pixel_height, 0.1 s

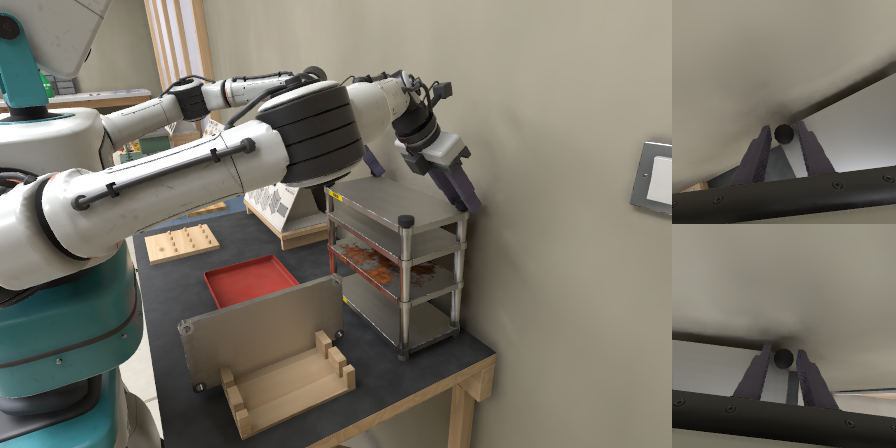R 231 264 727, 55 79 28, 46 -1 -89, 39. L 89 264 991, 56 82 9, 16 0 -99, 39. Base. Camera 582, -2 38 92, 100 5 0

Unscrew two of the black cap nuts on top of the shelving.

R463199318500538501500 L376167319500537500500 B500500500
